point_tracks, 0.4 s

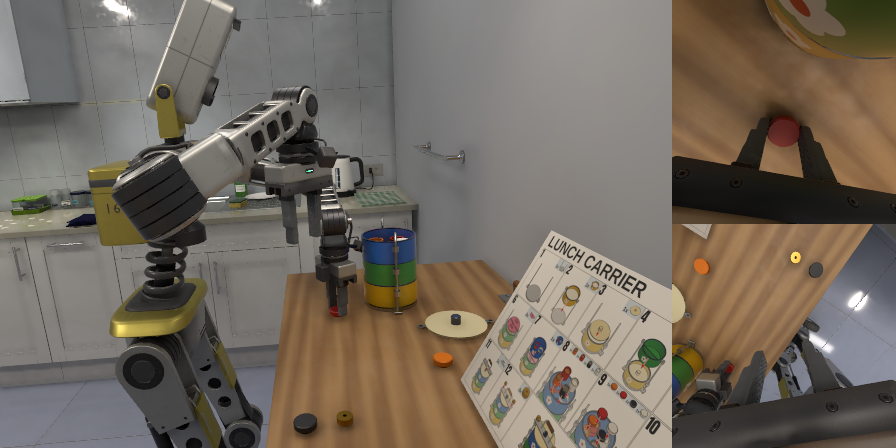R -55 15 806, 5 97 23, -66 21 -72, 43. L 4 198 1132, 6 97 23, 52 17 -84, 35. Base. Camera 481, -6 -97 -24
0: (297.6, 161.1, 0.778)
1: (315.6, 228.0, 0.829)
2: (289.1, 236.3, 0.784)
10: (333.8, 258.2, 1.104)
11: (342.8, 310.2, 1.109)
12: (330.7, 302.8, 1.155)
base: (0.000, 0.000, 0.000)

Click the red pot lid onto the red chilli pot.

10: (333.0, 247.1, 1.098)
11: (341.0, 298.7, 1.107)
12: (331.1, 293.0, 1.144)
